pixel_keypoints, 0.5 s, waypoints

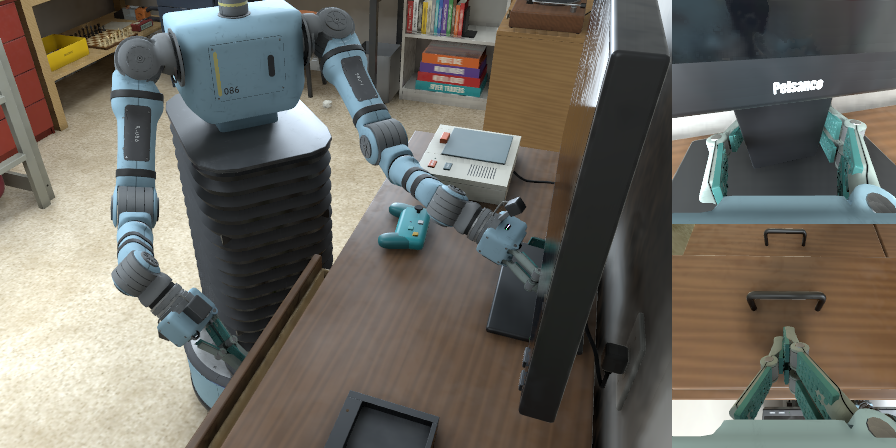R -165 239 1005, 72 68 15, 36 -54 76, 0. L 388 86 991, 81 51 -30, -56 49 -67, 82. Camera 939, -1 -82 -58

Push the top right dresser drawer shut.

R381648482431726479437710484 L664519500718597504734552497
